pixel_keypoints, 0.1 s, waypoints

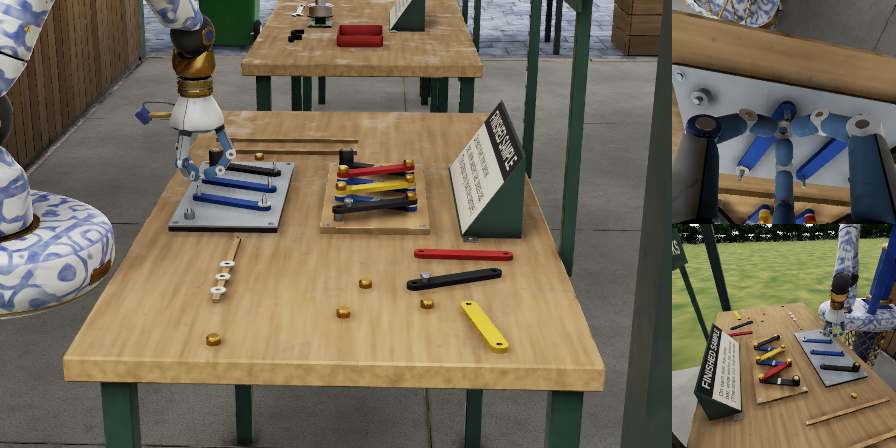R -238 -80 1953, 0 94 33, 38 -31 87, 16, tips 0 -16 132, 14 8 132, -13 8 132. Base. Camera 1491, 0 -94 -34

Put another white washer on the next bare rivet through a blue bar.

R360334503361436506366431500t500502499i497498497m503498498
